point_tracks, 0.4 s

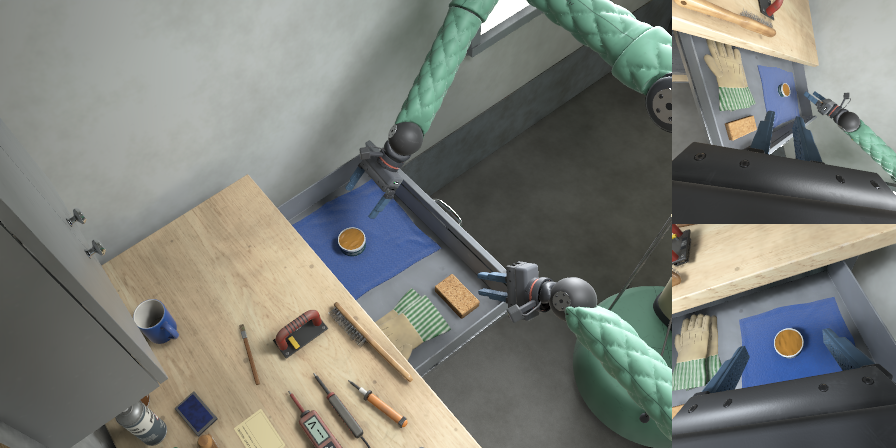R 69 -64 1778, -52 74 44, -52 -67 52, 104. L 324 131 1449, -65 -8 76, -9 -98 -18, 26. Camera 2376, -12 -55 -83
0: (385.5, 164.1, 1.725)
1: (373.7, 214.4, 1.746)
2: (348.5, 184.1, 1.810)
10: (532.1, 291.9, 1.359)
11: (483.4, 272.8, 1.445)
12: (484.5, 293.4, 1.454)

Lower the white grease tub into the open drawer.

0: (390.4, 147.6, 1.688)
1: (378.4, 199.3, 1.709)
2: (352.6, 168.8, 1.773)
10: (532.0, 291.8, 1.358)
11: (483.4, 272.7, 1.445)
12: (484.5, 293.2, 1.453)
